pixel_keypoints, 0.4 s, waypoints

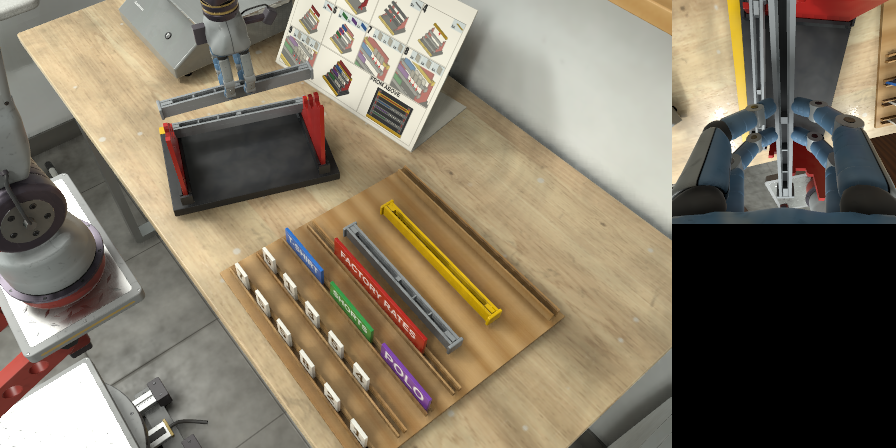R -183 -258 1081, 2 60 80, 37 74 -56, 13, tips 18 -14 146, 18 15 146, -18 15 145, -18 -15 145. Base. Camera 900, 0 -60 -80

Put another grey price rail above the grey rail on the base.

R391236534400309528403320535t500523488i500467481m500468482r500532482 B500500500
